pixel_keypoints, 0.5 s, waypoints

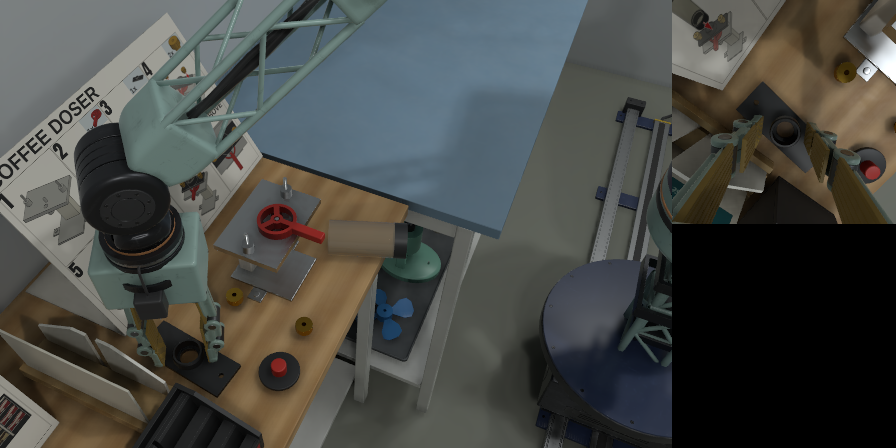R -214 173 892, 0 64 76, 99 -8 6, 62. Camera 1629, 0 -64 -77

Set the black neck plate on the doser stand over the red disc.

R331611499330683501366678499
